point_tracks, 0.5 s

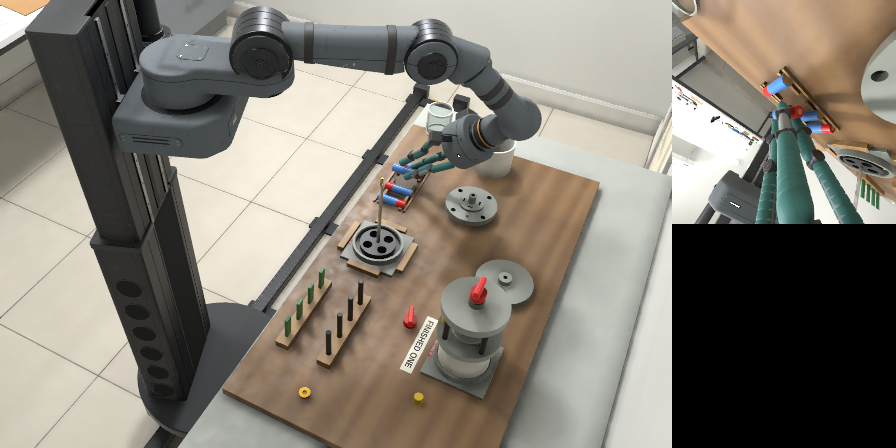R 164 -124 1520, -62 26 74, 62 74 26, 22. Base. Camera 1070, 0 -70 -72
0: (449.4, 148.7, 1.431)
1: (403.6, 159.7, 1.515)
2: (414.9, 174.2, 1.526)
base: (0.000, 0.000, 0.000)

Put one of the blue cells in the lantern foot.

0: (427.4, 138.6, 1.375)
1: (388.7, 147.9, 1.474)
2: (393.7, 165.5, 1.471)
